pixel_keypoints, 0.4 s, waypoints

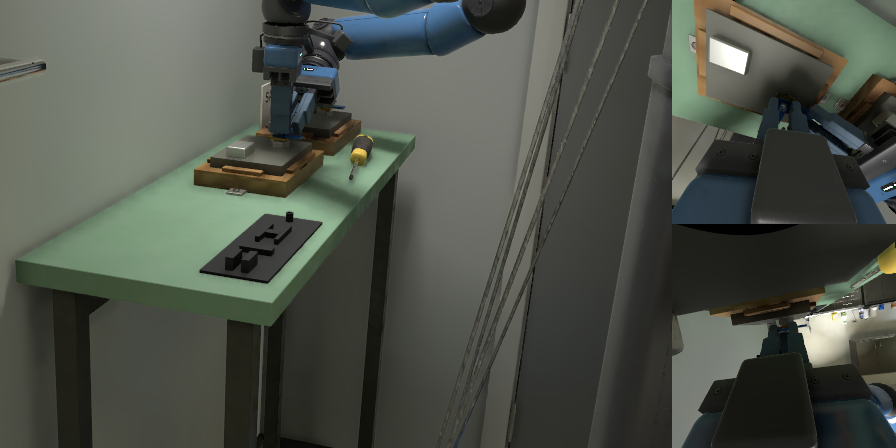R -73 -161 1435, -28 72 -63, 96 15 -25, 15. L -85 -155 1389, -6 95 31, 5 -31 95, 18. Base. Camera 376, 6 -95 -32

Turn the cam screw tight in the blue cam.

R475280500445347500463351500 L448232499441347492448352508 B500500500
